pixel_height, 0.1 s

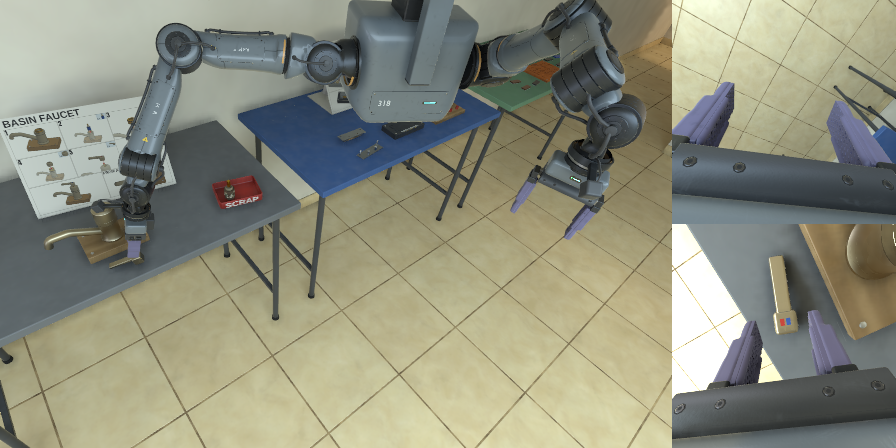R -473 921 758, -25 96 -10, -35 0 94, 48. L 448 499 548, -8 100 -2, -85 -6 52, 94. Base. Camera 993, 8 71 70, 99 -11 0

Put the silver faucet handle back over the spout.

R133247062500500500500 L542217494
